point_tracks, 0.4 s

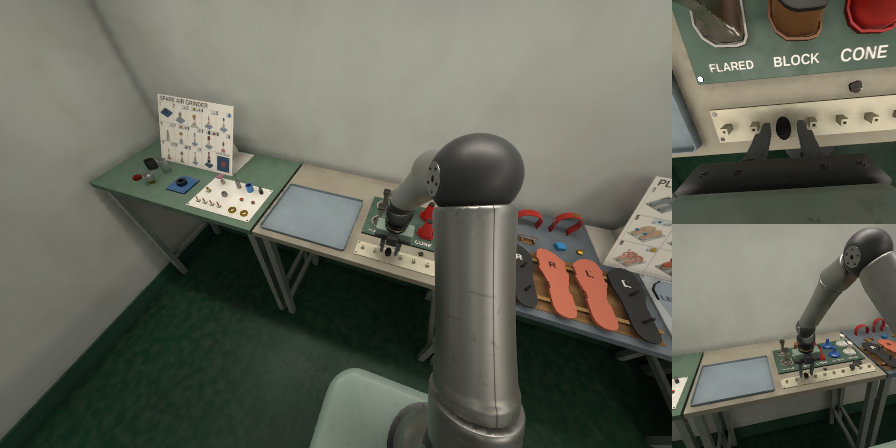R 179 87 820, 0 67 75, 94 25 -22, 37. Base. Camera 707, 0 -66 -75
0: (394.6, 225.4, 0.730)
1: (379.8, 246.5, 0.826)
2: (396.5, 251.1, 0.813)
base: (0.000, 0.000, 0.000)

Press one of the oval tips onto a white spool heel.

0: (394.6, 225.4, 0.730)
1: (385.1, 247.9, 0.822)
2: (391.0, 249.5, 0.818)
